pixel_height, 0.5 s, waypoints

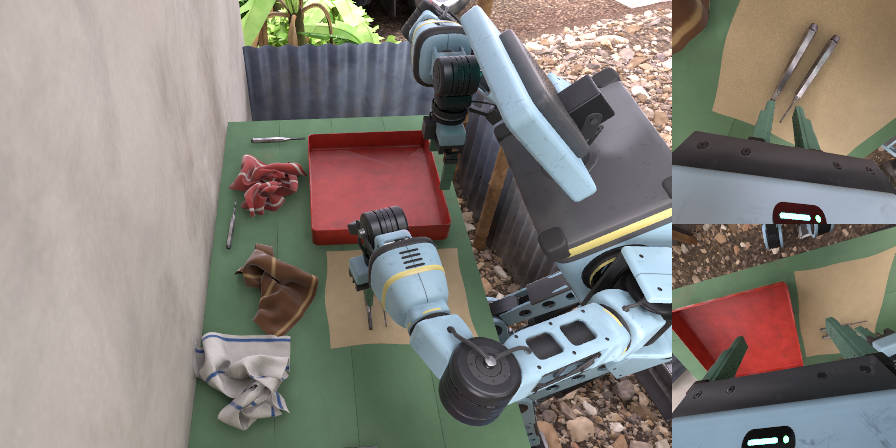R 214 752 865, 0 100 0, 6 0 -100, 110. L 84 922 653, 0 100 1, 94 0 33, 26. Base. Camera 974, 0 73 68, 100 0 0

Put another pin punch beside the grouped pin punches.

R439163222 L370326053500462500501
